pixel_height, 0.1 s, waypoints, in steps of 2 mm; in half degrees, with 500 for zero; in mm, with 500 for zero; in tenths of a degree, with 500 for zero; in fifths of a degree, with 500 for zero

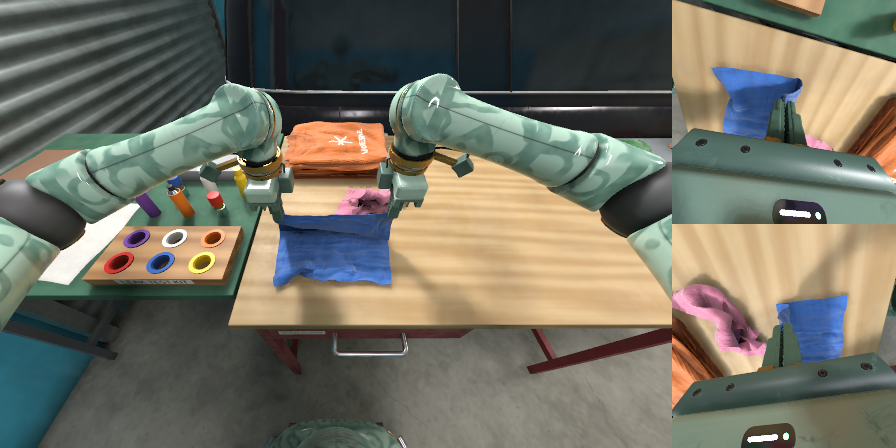R 120 336 331, 0 100 7, 0 7 -100, 2. L -123 347 332, 0 100 7, 0 -7 100, 3. Base. Head 0 49. Camera 1250, 0 75 66, 100 0 0

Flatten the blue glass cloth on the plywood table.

R392222449499500500503 L277224445498500500503 B500500500 E500499
